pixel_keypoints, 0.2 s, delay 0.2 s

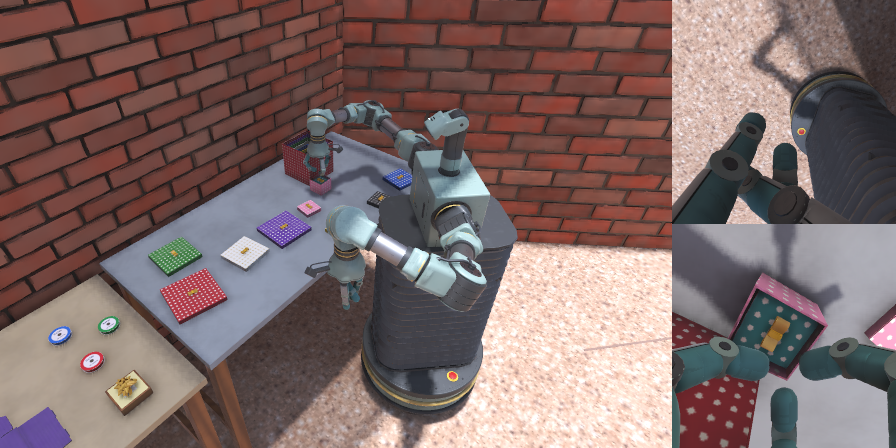R -71 -223 1848, 1 77 64, -65 49 -58, 22, tips 0 -19 133, 17 10 133, -16 10 133. L 26 182 1107, 1 77 64, -76 -42 51, 32, tips 0 -34 130, 16 -14 157, -15 -7 155. Base. Camera 1936, -1 -77 -64

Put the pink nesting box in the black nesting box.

R481384500487417502478425498t500552498i496502522m501498523 L510555500501596502518613498t500500500i500500500m500500500 B500500500
